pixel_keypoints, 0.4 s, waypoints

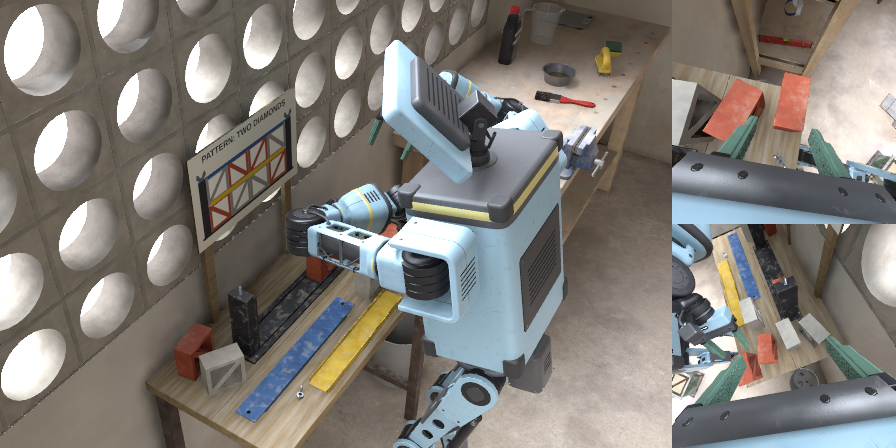R 148 -215 2111, -39 90 17, -74 -42 52, 110. L 225 23 2095, 27 38 88, 84 35 -41, 71. Base. Camera 1453, 1 -78 -62

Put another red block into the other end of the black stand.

R568328500569399500533374500 L576488510598521509570504509 B500500500
